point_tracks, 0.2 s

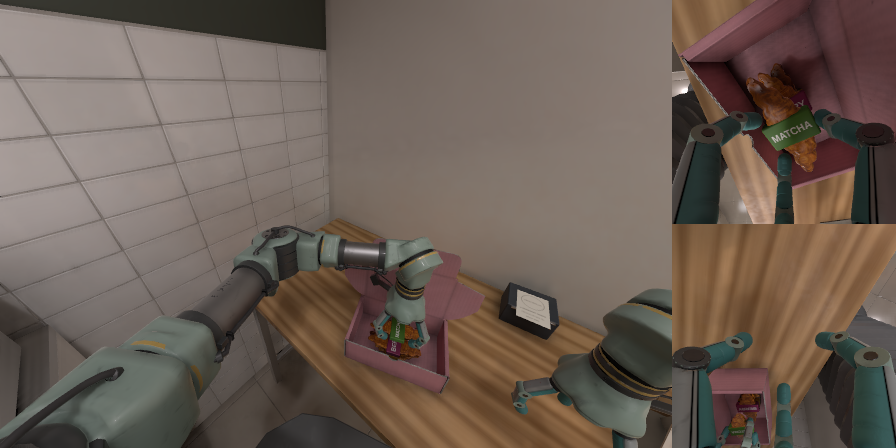R 364 321 366, 0 85 52, -79 32 -52, 80, tips 0 -48 146, 42 24 146, -42 24 146. L 157 270 563, 0 85 52, 31 -50 81, 64, tips 0 46 146, 32 -18 146, -33 -18 145. Base. Camera 1428, 0 -85 -52
0: (603.4, 384.3, 0.303)
1: (565.1, 396.9, 0.392)
2: (548.5, 444.9, 0.340)
3: (0.000, -0.048, 0.146)
4: (0.042, 0.024, 0.146)
5: (-0.042, 0.024, 0.146)
10: (405.4, 298.2, 0.500)
11: (398.9, 316.6, 0.597)
12: (396.0, 346.3, 0.529)
13: (0.000, 0.046, 0.146)
14: (0.032, -0.018, 0.146)
15: (-0.033, -0.018, 0.145)
base: (0.000, 0.000, 0.000)

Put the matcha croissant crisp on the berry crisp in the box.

0: (603.3, 384.1, 0.304)
1: (565.0, 396.7, 0.393)
2: (548.5, 444.9, 0.340)
5: (-0.042, 0.023, 0.146)
10: (403.5, 306.8, 0.518)
11: (397.2, 325.5, 0.609)
12: (395.0, 349.9, 0.553)
13: (0.000, 0.040, 0.145)
14: (0.030, -0.014, 0.146)
15: (-0.031, -0.015, 0.145)
